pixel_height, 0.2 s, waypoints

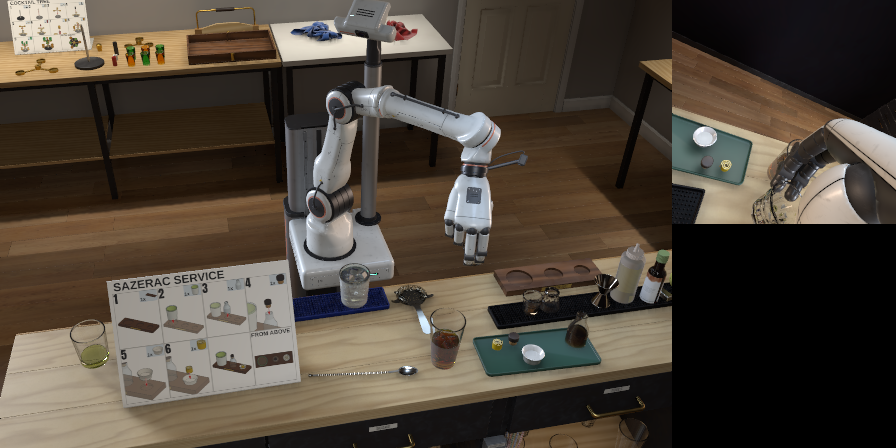R 346 1067 1393, 3 99 13, -18 14 -97, 39, tips 22 34 176, 34 94 178, 8 94 178, -15 61 79, -31 60 72. Base. Camera 1305, 0 58 82, 100 0 0

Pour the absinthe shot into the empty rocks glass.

R494252223497490501485t501515497i499493498m500493497r500501500l501500500 B500500500
